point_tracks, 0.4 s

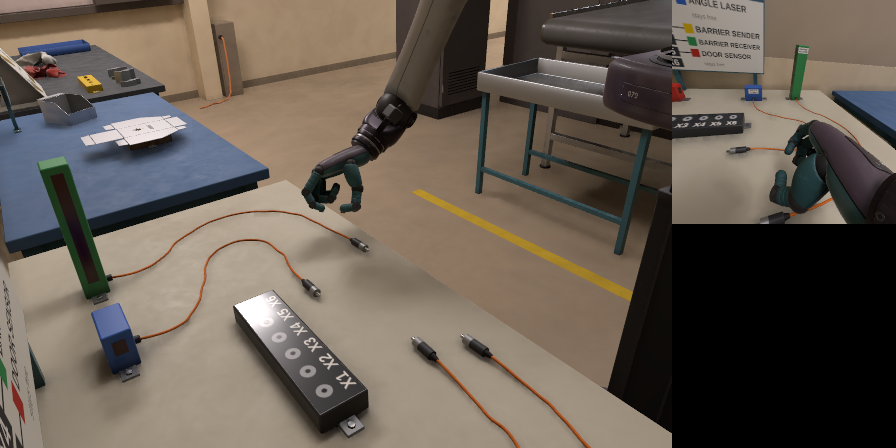R -7 -17 919, -5 99 -9, -99 -6 -10, 14, tips 17 26 106, 17 67 108, 6 44 74, -10 40 66, -21 39 60. Base. Camera 501, -6 -88 -48
0: (334.5, 148.5, 0.929)
1: (340.3, 214.4, 0.921)
2: (321.5, 213.1, 0.917)
3: (0.017, 0.026, 0.106)
4: (0.017, 0.067, 0.108)
5: (0.006, 0.044, 0.074)
6: (-0.010, 0.040, 0.066)
7: (-0.021, 0.039, 0.060)
base: (0.000, 0.000, 0.000)

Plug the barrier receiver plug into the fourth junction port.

0: (332.9, 165.8, 0.939)
1: (354.9, 227.5, 0.946)
2: (338.0, 231.3, 0.934)
3: (0.017, 0.027, 0.106)
5: (0.006, 0.044, 0.075)
6: (-0.010, 0.040, 0.067)
